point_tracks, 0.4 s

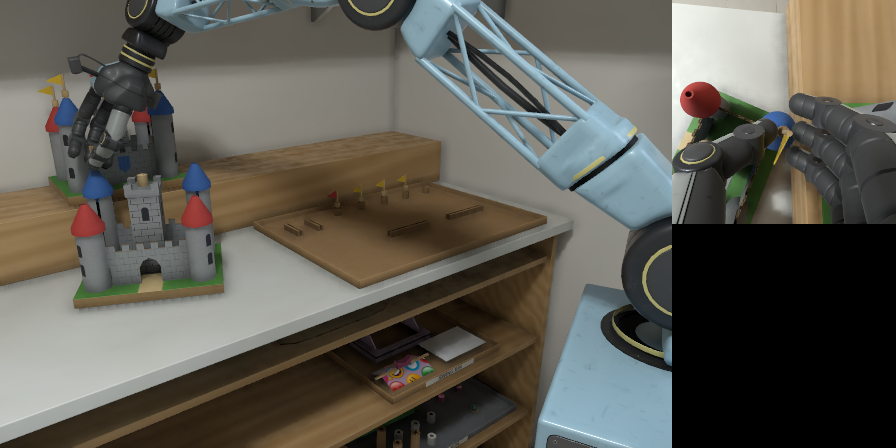R -442 -127 1030, -47 87 15, -52 -41 75, 13, tips 0 -18 176, 30 13 177, 0 18 179, -30 13 177. Camera 455, -2 -94 -34
0: (120.2, 94.3, 1.011)
1: (95.3, 156.6, 1.017)
2: (91.6, 150.8, 1.042)
3: (0.000, -0.018, 0.176)
4: (0.030, 0.013, 0.177)
5: (0.000, 0.018, 0.179)
6: (-0.030, 0.013, 0.177)

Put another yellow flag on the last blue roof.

0: (119.6, 59.8, 0.990)
1: (94.6, 124.7, 0.992)
2: (90.2, 117.2, 1.029)
3: (0.000, -0.026, 0.176)
4: (0.030, 0.023, 0.178)
5: (0.000, 0.024, 0.178)
6: (-0.030, 0.023, 0.178)
